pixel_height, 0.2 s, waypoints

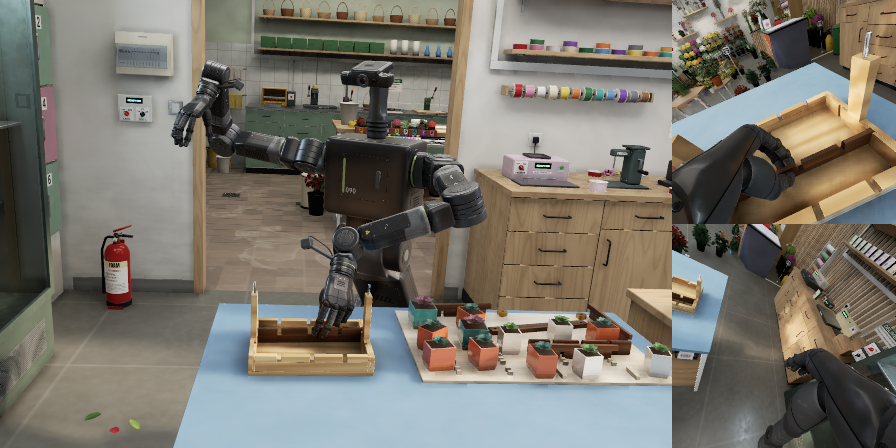R -402 246 1825, 0 100 0, -47 0 -88, 96, tips 15 -12 123, 21 106 124, 4 106 125, -13 107 122, -28 104 102. L -9 610 1327, -30 95 -5, -10 2 99, 4, tips 15 -37 124, 24 -56 126, 6 -56 124, -10 -43 56, -22 -42 51. Base. Camera 657, 1 26 97, 100 -5 0

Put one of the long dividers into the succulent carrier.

R197140410500500500500 L318330042500500500496t501492498i500504499m500504498r500500500l501500501 B500500500
